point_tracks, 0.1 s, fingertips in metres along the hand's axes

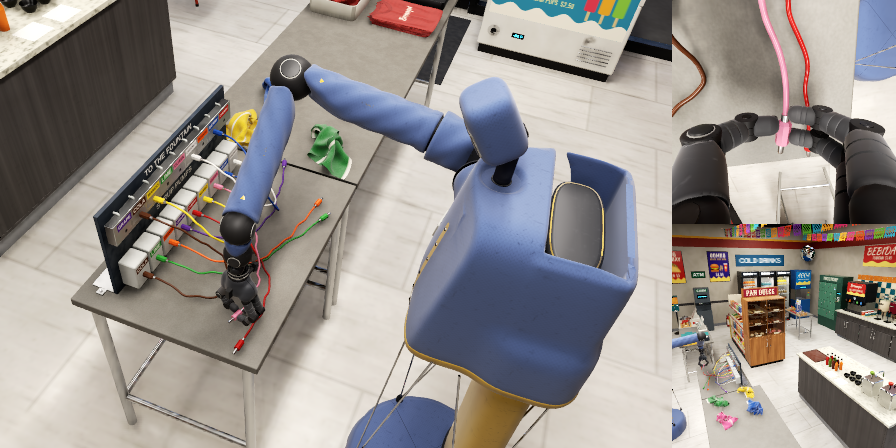R -282 263 1822, -9 71 70, 83 44 -34, 8, tips 0 -16 157, 15 13 159, -15 16 160. Base. Camera 1547, 8 -70 -71
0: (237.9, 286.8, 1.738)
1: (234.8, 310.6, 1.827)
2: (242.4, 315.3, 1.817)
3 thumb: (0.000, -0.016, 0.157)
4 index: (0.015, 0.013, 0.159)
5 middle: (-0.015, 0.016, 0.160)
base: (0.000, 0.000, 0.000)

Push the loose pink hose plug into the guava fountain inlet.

0: (252.6, 282.1, 1.726)
1: (250.6, 306.5, 1.815)
2: (255.8, 310.0, 1.807)
3 thumb: (0.000, 0.006, 0.142)
4 index: (0.015, -0.005, 0.149)
5 middle: (-0.015, -0.006, 0.147)
base: (0.000, 0.000, -0.001)
